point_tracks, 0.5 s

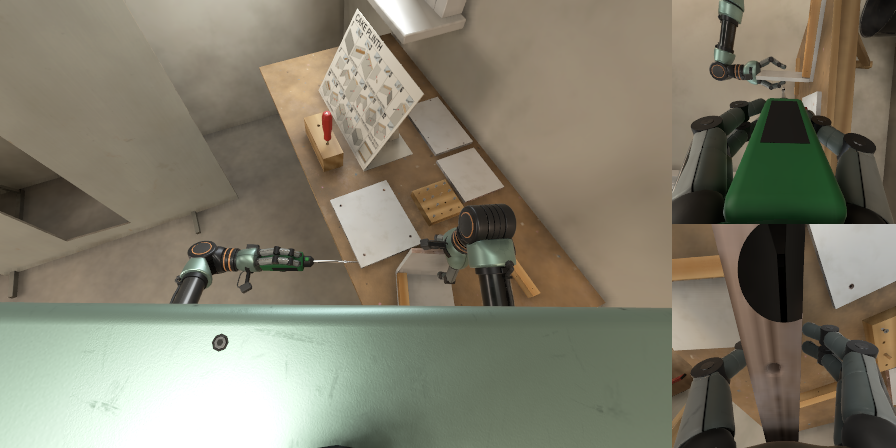R 264 99 706, 0 42 91, 4 -90 42, 39, tips 0 -29 145, 12 28 147, -12 28 146. L -101 98 713, 100 4 -1, 0 42 91, 35, tips 0 26 145, 12 -26 146, -12 -26 146. Base. Camera 785, 0 -42 -91
0: (458.6, 245.5, 0.597)
1: (440.8, 273.7, 0.693)
2: (438.0, 251.0, 0.718)
3: (0.000, -0.029, 0.145)
4: (0.012, 0.028, 0.147)
5: (-0.012, 0.028, 0.146)
10: (248.6, 259.4, 0.714)
11: (296.6, 264.4, 0.738)
12: (293.9, 257.9, 0.688)
13: (0.000, 0.026, 0.145)
14: (0.012, -0.026, 0.146)
15: (-0.012, -0.026, 0.146)
base: (0.000, 0.000, 0.000)

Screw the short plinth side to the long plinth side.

0: (445.6, 246.7, 0.604)
1: (430.4, 274.5, 0.700)
2: (427.7, 252.0, 0.725)
3: (0.000, -0.029, 0.146)
4: (0.012, 0.028, 0.146)
5: (-0.012, 0.028, 0.147)
10: (248.1, 259.6, 0.714)
11: (295.8, 263.8, 0.731)
12: (293.9, 259.1, 0.694)
13: (0.000, -0.016, 0.122)
14: (0.012, 0.004, 0.134)
15: (-0.012, 0.012, 0.126)
